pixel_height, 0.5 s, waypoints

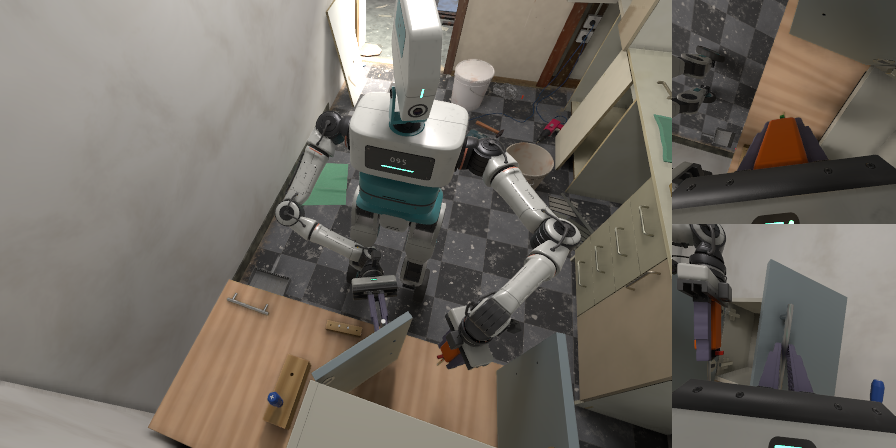R 67 929 283, 7 -26 -96, -100 0 -7, 12. L 238 962 224, -13 99 -5, 23 -2 -97, 42. Base. Camera 1187, -5 83 56, 100 6 0

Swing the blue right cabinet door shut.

R397353259500487500498 L447353226500500500490 B500500500
